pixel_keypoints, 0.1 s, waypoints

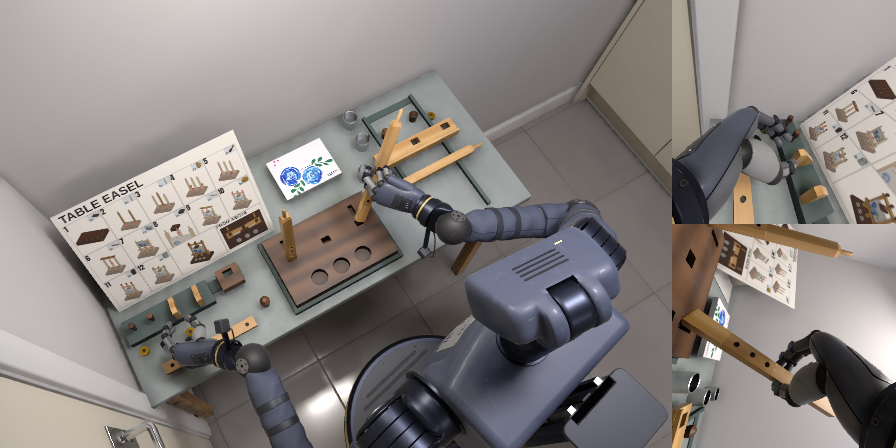R 96 -116 1362, -24 -68 69, -94 -2 -34, 17, tips 15 30 124, 23 62 125, 6 61 125, -10 43 56, -22 42 51. L -347 223 1333, -43 -47 77, 86 -46 20, 26, tips 15 -27 124, 24 -67 125, 6 -67 125, -10 -40 66, -21 -39 60. Base. Camera 1405, 1 -39 -92

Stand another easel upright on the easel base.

R556495498538432482529435486t501521493i499491497m499489495r500500500l500500500 L357699500352641499336654500t500500500i500500500m501500500r499500500l500500501
